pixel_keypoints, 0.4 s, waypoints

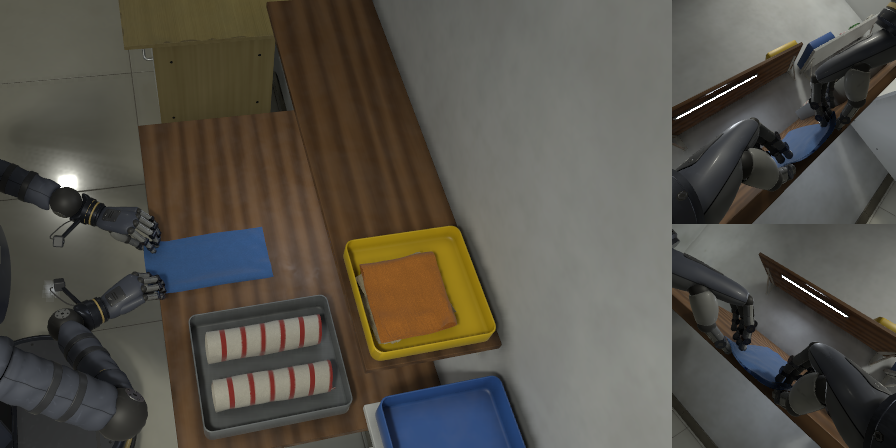R -429 148 1697, 46 7 88, 66 -69 -29, 8, tips 15 34 124, 21 57 126, 4 58 125, -12 57 122, -27 59 109. L -451 57 1753, 59 59 55, -75 17 63, 8, tips 16 -35 124, 21 -57 126, 4 -58 126, -13 -57 122, -28 -59 109. Base. Camera 2424, 12 -53 -84

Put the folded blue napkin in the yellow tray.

R280592499315595498320587500t502521493i499488496m500493498r500493500l500494500 L277490499312534498317532500t500492498i500504499m500502500r500505500l500505500 B500500500
